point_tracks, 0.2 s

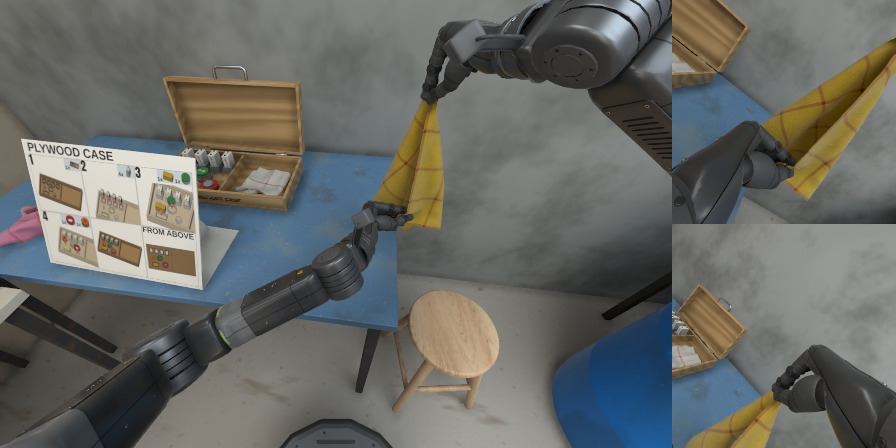R 152 -210 423, -13 25 96, -22 -95 22, 0, tips 15 40 125, 23 45 124, 8 50 126, -10 43 56, -22 42 51. L 150 -21 575, 92 -10 38, 34 68 -65, 0, tips 14 -39 125, 24 -47 125, 4 -50 126, -13 -47 121, -28 -49 109. Base. Head 0 42. Camera 561, 0 -69 -72
0: (479.7, 16.1, 0.308)
1: (432.4, 96.4, 0.421)
2: (428.6, 85.8, 0.426)
3: (0.015, 0.040, 0.125)
4: (0.023, 0.045, 0.124)
5: (0.008, 0.050, 0.126)
6: (-0.010, 0.043, 0.056)
7: (-0.022, 0.042, 0.051)
10: (354.7, 218.4, 0.530)
11: (406.6, 216.5, 0.569)
12: (401.9, 210.4, 0.582)
13: (0.014, -0.039, 0.125)
14: (0.024, -0.047, 0.125)
15: (0.004, -0.050, 0.126)
16: (-0.013, -0.047, 0.121)
17: (-0.028, -0.049, 0.109)
base: (0.000, 0.000, 0.000)
head: (-0.001, 0.732)

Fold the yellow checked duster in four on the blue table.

0: (479.6, 25.9, 0.311)
1: (432.6, 103.0, 0.424)
2: (428.9, 92.4, 0.428)
3: (0.017, 0.062, 0.116)
4: (0.020, 0.038, 0.121)
5: (0.006, 0.039, 0.120)
7: (-0.021, 0.041, 0.051)
10: (345.2, 214.5, 0.524)
11: (396.6, 217.3, 0.569)
12: (392.4, 210.9, 0.581)
13: (0.018, -0.063, 0.116)
14: (0.020, -0.036, 0.120)
15: (0.005, -0.042, 0.122)
17: (-0.028, -0.050, 0.109)
head: (-0.002, 0.733)
